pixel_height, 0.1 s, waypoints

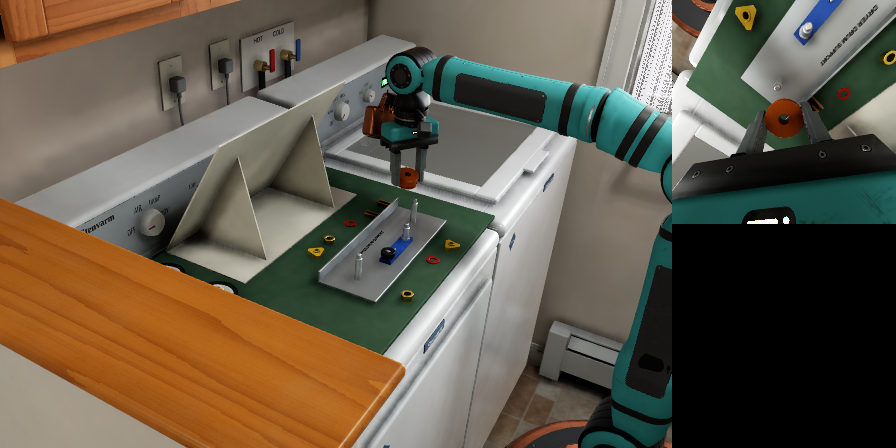R 170 632 1277, 4 100 -6, -90 1 -43, 46. Camera 743, 2 51 86, 100 -3 0

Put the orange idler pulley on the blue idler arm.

R407197102486478492490
